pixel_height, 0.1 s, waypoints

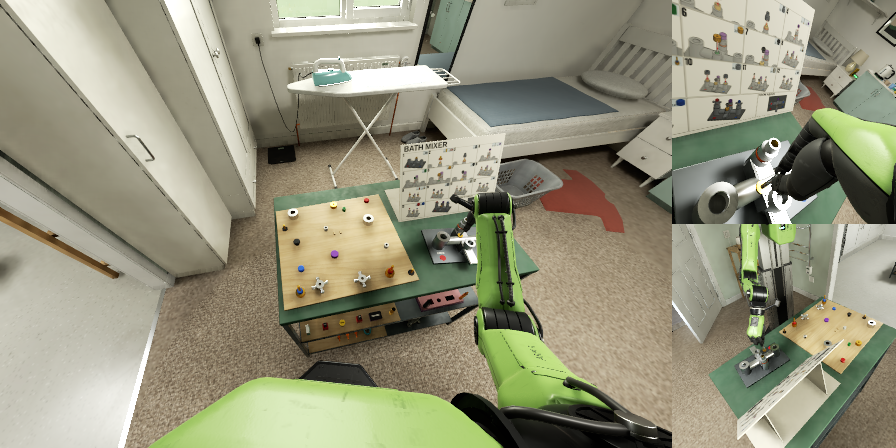R 441 601 445, 0 100 0, 72 0 69, 0, tips 15 36 125, 17 51 125, 6 44 65, -10 42 58. Base. Camera 734, 0 80 61, 100 0 0

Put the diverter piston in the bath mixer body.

R467226133500499500501t501510497i501495498m500500500r500499501 B500500471
